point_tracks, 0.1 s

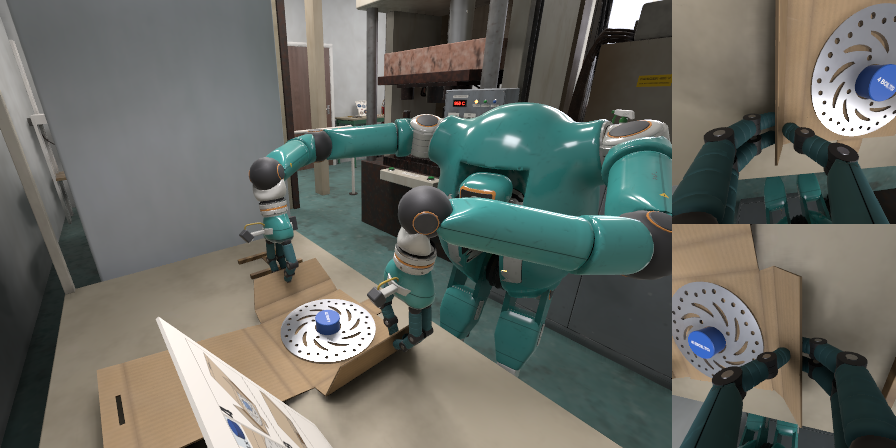R -110 121 753, 16 97 19, -57 -7 82, 0, tips 0 -2 141, 12 16 146, -12 16 146. L 105 187 571, -7 87 49, -58 -44 69, 3, tips 0 7 143, 12 -14 146, -12 -14 146. Base. Camera 447, -3 -93 -37
0: (276.2, 225.1, 0.730)
1: (288.6, 277.3, 0.745)
2: (284.5, 275.5, 0.761)
3: (0.000, -0.002, 0.141)
4: (0.012, 0.016, 0.146)
5: (-0.012, 0.016, 0.146)
10: (408.6, 276.8, 0.512)
11: (391.4, 327.6, 0.579)
12: (401.1, 336.6, 0.563)
13: (0.000, 0.007, 0.143)
14: (0.012, -0.014, 0.146)
15: (-0.012, -0.014, 0.146)
base: (0.000, 0.000, 0.000)

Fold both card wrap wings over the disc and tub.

0: (275.9, 224.0, 0.731)
1: (288.4, 276.1, 0.745)
2: (284.4, 274.4, 0.762)
3: (0.000, -0.001, 0.140)
4: (0.012, 0.013, 0.145)
5: (-0.012, 0.013, 0.145)
10: (409.4, 276.7, 0.510)
11: (392.2, 327.7, 0.577)
12: (401.2, 336.1, 0.562)
14: (0.012, -0.012, 0.145)
15: (-0.012, -0.012, 0.145)
